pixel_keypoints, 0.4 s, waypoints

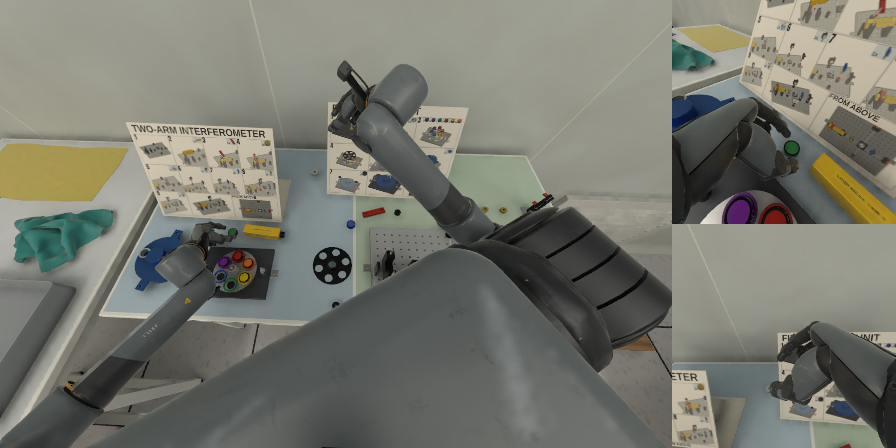R 0 -256 553, -62 23 75, 29 -83 48, 19, tips 17 22 123, 26 71 125, 6 44 75, -13 40 66. L -349 29 709, 40 -2 92, 83 42 -36, 20, tips 17 -21 124, 26 -71 125, 6 -44 74, -13 -40 67. Base. Head -28 60. Camera 673, 0 -49 -87

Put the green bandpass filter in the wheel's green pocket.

R535294499496352496501336503t500500500i500500500m500500500r500500500 L357513532398514525388505529t500505500i501495500m500500500r500500500 B500500500
